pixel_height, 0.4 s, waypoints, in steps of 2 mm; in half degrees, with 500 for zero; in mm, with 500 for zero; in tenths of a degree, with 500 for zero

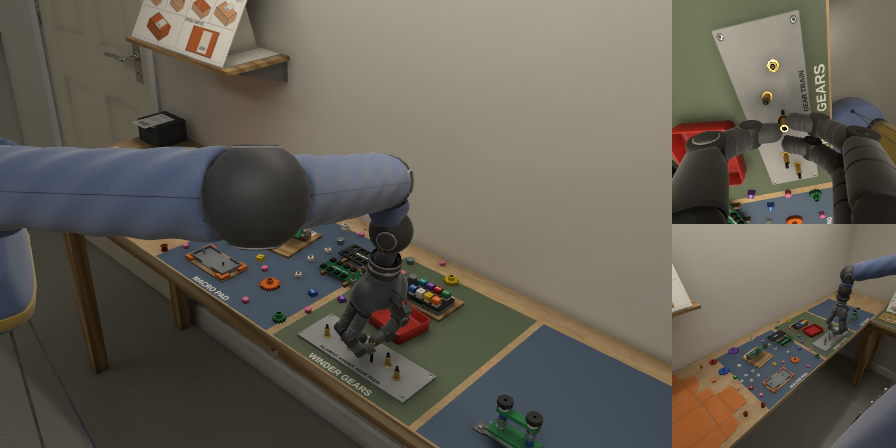R 73 857 1063, -11 99 6, -86 -6 -50, 0, tips 0 -13 158, 15 11 160, -15 8 159. Base. Camera 1699, 1 49 87, 100 -1 0

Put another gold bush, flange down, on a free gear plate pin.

R368350414500500500499t500501499i500496498m500500500 B500500500
